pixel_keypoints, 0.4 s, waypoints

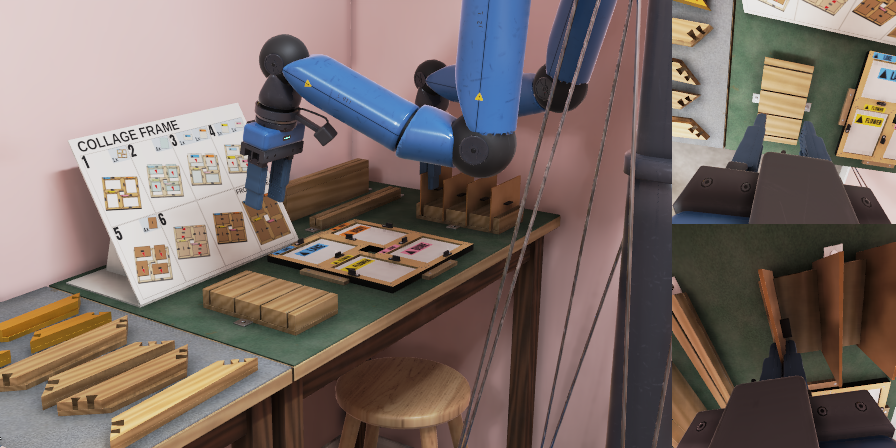R 200 -89 2076, 1 95 30, 80 18 -57, 7. L -112 -44 1543, -16 90 41, 60 -24 76, 44. Base. Camera 614, -1 -95 -30

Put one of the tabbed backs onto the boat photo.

R587320484583404482593405485 L439351500442451500416463500 B500500500
